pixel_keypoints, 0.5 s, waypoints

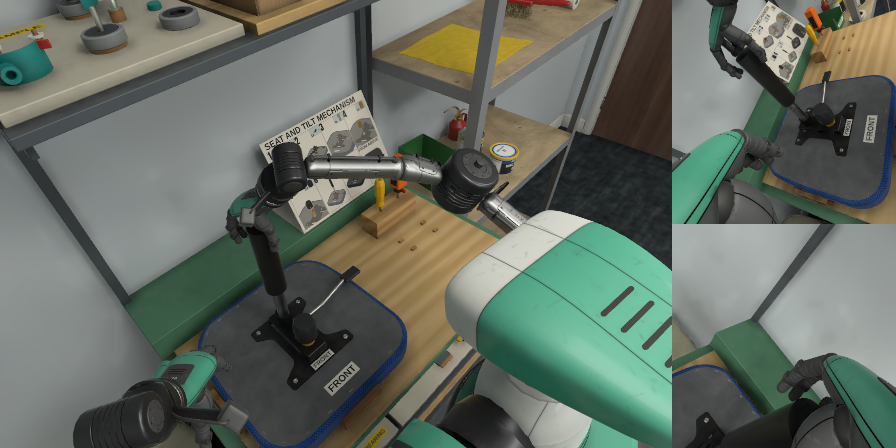R -156 33 854, 9 72 69, -89 -26 38, 64, tips 15 7 125, 24 87 126, 6 86 125, -10 40 66, -21 39 60. L -176 260 629, 7 71 70, -2 70 -71, 96, tips 15 12 123, 21 -106 124, 4 -106 125, -13 -107 122, -28 -104 102. Base. Camera 1027, -8 -72 -69

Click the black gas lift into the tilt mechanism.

R408469519441546516404527518t500500500i500501500m500501500r500499500l500500500 L353705501 B500500500
